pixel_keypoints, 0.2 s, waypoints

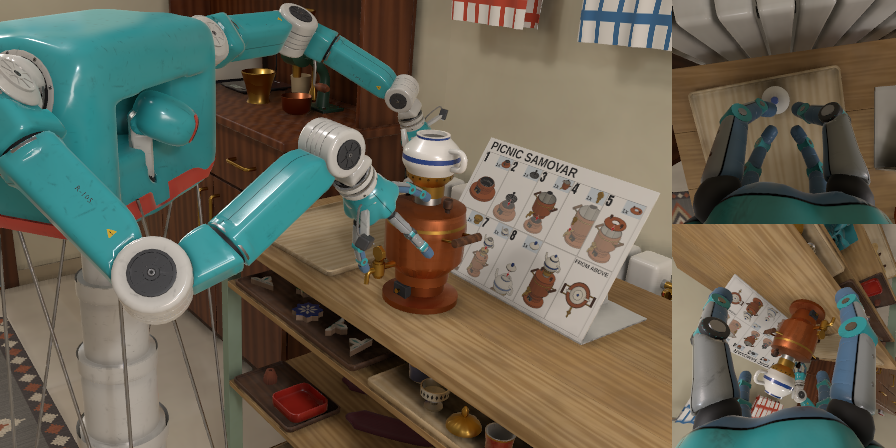R 90 11 1157, 45 53 72, -61 -41 68, 126, tips 0 -73 123, 72 0 123, 0 72 123, -72 0 123. L 228 -138 1857, 35 77 53, 91 -14 -39, 27, tips 0 21 123, 20 0 123, 0 -20 123, -20 0 123. Base. Camera 675, 4 -93 -36

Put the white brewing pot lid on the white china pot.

R524443500 L577372510602427511581433512t500500500i500500500m500500500r499500500 B500500500
